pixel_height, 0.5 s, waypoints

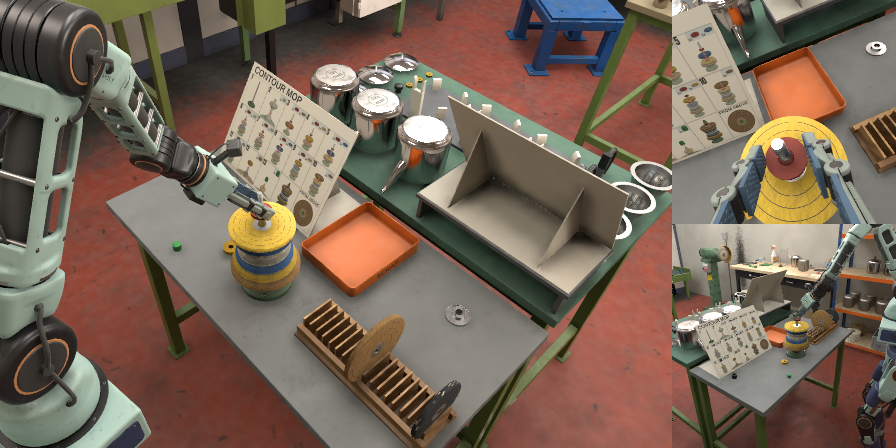R -130 791 826, 53 77 35, 55 0 -83, 44. Base. Camera 1046, 3 71 70, 100 -4 0

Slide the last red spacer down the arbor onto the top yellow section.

R258214223500500500490 B500500500
